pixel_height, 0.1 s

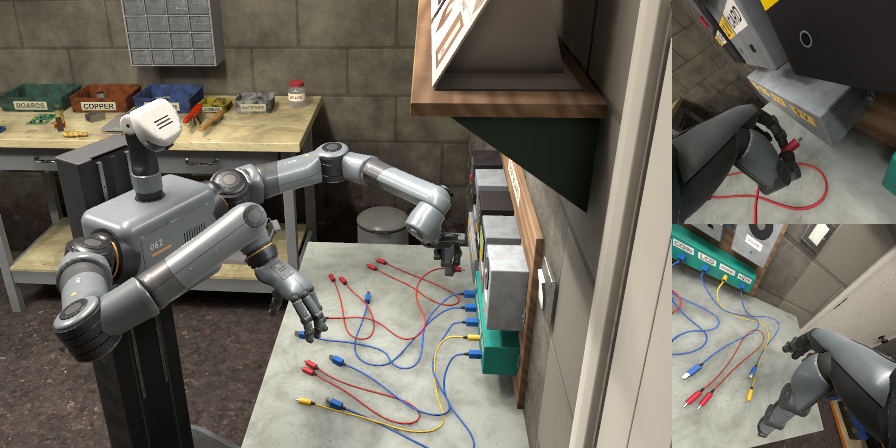R -103 800 1176, 0 100 0, 82 0 -57, 96, tips 17 -13 122, 29 106 123, 6 107 125, -18 107 121. L 271 928 1571, 15 99 -2, -40 4 -92, 0, tips 26 -33 107, 25 -56 109, 6 -44 64, -13 -41 57. Base. Camera 1002, -1 45 89, 100 3 0

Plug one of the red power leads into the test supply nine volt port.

R295318201 L451269074500498498500t501482491i499517488m500500500r500500500 B500500500
